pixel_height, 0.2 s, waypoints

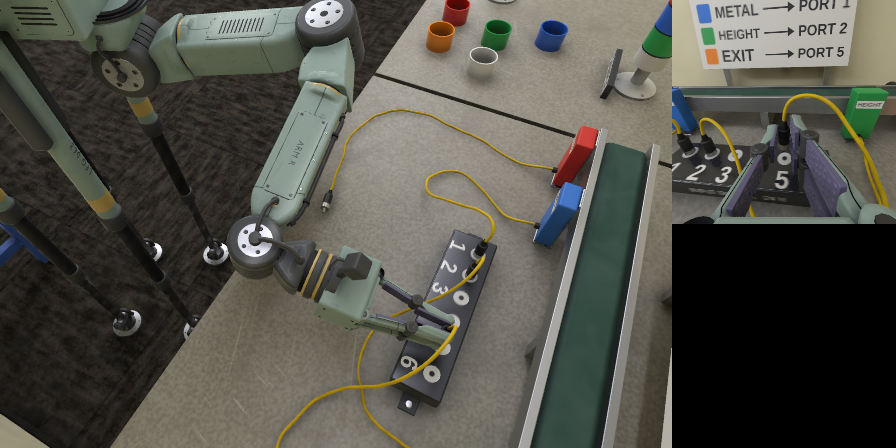R 117 544 206, 91 23 -34, -36 4 -93, 14. Camera 634, -1 83 55, 100 1 0

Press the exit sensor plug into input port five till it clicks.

R438328087496497499486
